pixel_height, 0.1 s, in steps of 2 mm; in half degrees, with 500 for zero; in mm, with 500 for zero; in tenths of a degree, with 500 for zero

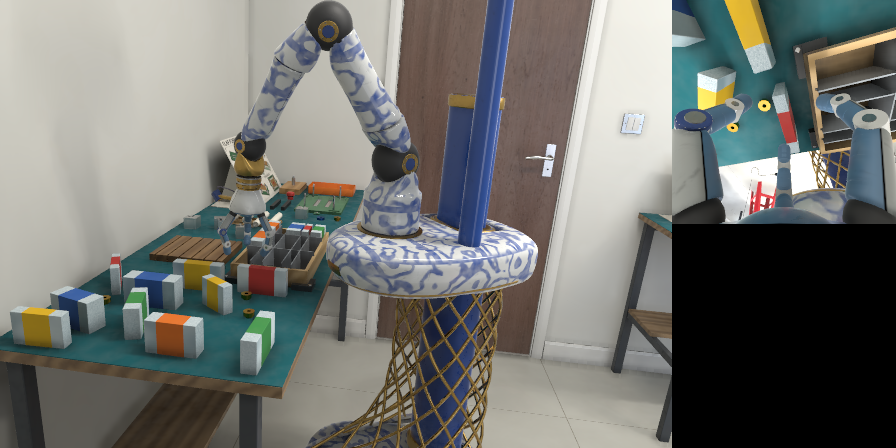R -200 424 1205, -3 100 1, 80 2 60, 81, tips 0 -48 147, 42 25 147, -42 25 146. Base. Camera 1342, 1 28 96, 100 -5 0

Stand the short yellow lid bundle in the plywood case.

R231253459499487499499t500500500i500500500m500500500
